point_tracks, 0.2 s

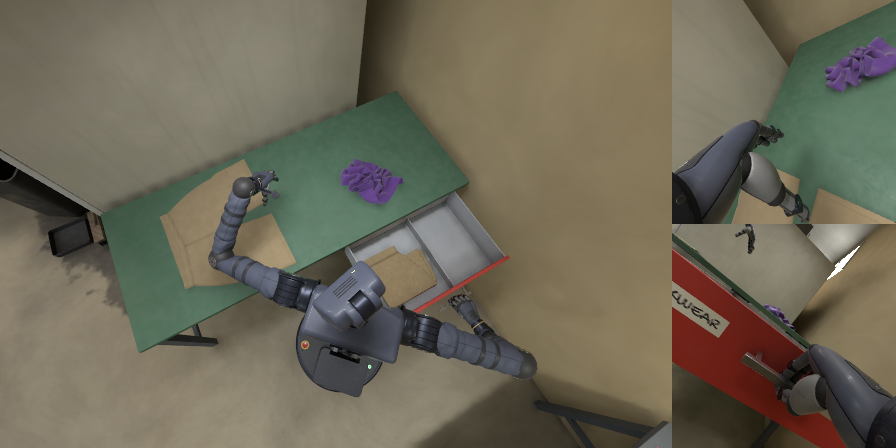R 540 365 1436, -30 -21 93, -37 -88 -31, 0, tips 15 43 122, 21 51 124, 5 48 122, -13 49 121, -28 60 109. L -267 -135 1248, -1 38 92, -30 88 -37, 96, tips 15 12 123, 21 -106 124, 4 -106 125, -13 -107 122, -28 -104 102. Base. Camera 2183, 1 -38 -92
0: (468.5, 313.2, 1.324)
1: (450.8, 302.6, 1.439)
2: (449.8, 299.2, 1.433)
3: (0.015, 0.043, 0.122)
4: (0.021, 0.051, 0.124)
5: (0.005, 0.048, 0.122)
6: (-0.013, 0.049, 0.121)
7: (-0.028, 0.060, 0.109)
10: (263.4, 174.2, 1.137)
11: (263.9, 202.0, 1.227)
12: (274.6, 178.1, 1.270)
13: (0.015, 0.012, 0.123)
14: (0.021, -0.106, 0.124)
15: (0.004, -0.106, 0.125)
16: (-0.013, -0.107, 0.122)
17: (-0.028, -0.104, 0.102)
base: (0.000, 0.000, 0.000)

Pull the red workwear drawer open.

0: (469.8, 315.5, 1.317)
1: (452.1, 304.7, 1.431)
2: (451.0, 301.3, 1.425)
3: (0.021, 0.080, 0.100)
4: (0.019, 0.031, 0.113)
5: (0.005, 0.044, 0.120)
6: (-0.011, 0.044, 0.119)
7: (-0.027, 0.057, 0.108)
10: (262.9, 174.5, 1.137)
11: (263.5, 202.3, 1.226)
12: (274.2, 178.3, 1.269)
